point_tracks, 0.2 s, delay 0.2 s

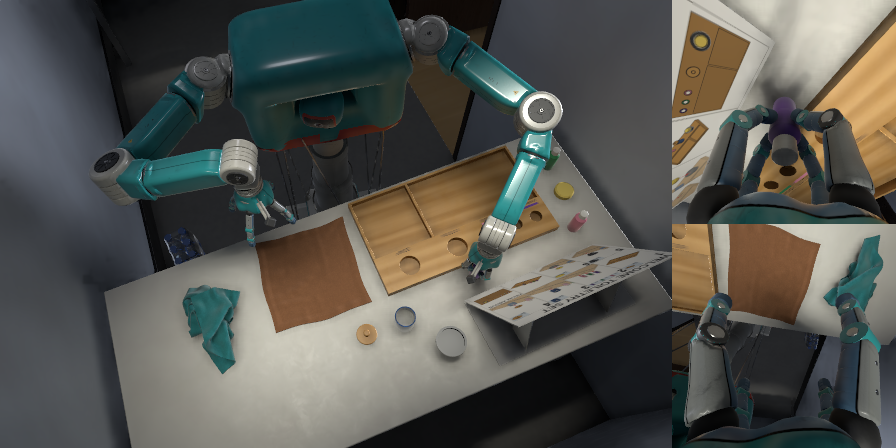R -170 -22 1131, 7 44 89, -97 -19 17, 126, tips 0 -73 123, 72 0 123, 0 72 123, -72 0 123. L 388 116 1340, 6 44 90, -98 20 -3, 26, tips 0 19 123, 18 0 123, 0 -21 123, -22 0 123. Base. Camera 1355, -6 -44 -90
0: (249.1, 186.7, 1.024)
1: (291.3, 219.2, 1.119)
2: (231.2, 207.3, 1.143)
3: (0.000, -0.073, 0.123)
4: (0.072, 0.000, 0.123)
5: (0.000, 0.072, 0.123)
6: (-0.072, 0.000, 0.123)
10: (487.3, 248.5, 1.232)
11: (469.6, 267.5, 1.340)
12: (486.2, 264.1, 1.341)
13: (0.000, 0.019, 0.123)
14: (0.018, 0.000, 0.123)
15: (0.000, -0.021, 0.123)
16: (-0.022, 0.000, 0.123)
base: (0.000, 0.000, 0.000)

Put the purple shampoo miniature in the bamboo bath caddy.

0: (249.2, 186.4, 1.024)
1: (291.3, 219.0, 1.119)
2: (231.2, 207.1, 1.143)
10: (509.2, 225.9, 1.229)
11: (492.3, 246.1, 1.336)
12: (503.5, 243.8, 1.337)
13: (0.000, 0.000, 0.112)
14: (-0.007, 0.000, 0.108)
15: (0.000, 0.007, 0.108)
16: (0.004, 0.000, 0.108)
